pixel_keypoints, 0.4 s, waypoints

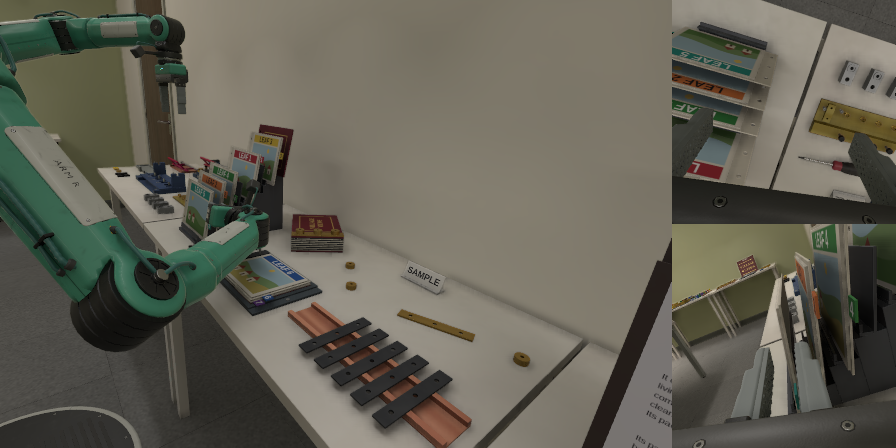R -316 -45 947, -63 -28 73, 75 5 66, 18. L -484 -343 1058, -6 95 31, -71 -26 66, 110. Base. Camera 395, 6 -95 -31

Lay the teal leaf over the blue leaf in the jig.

R386476576362460570376462568 L334262500329326500347329500 B500500500
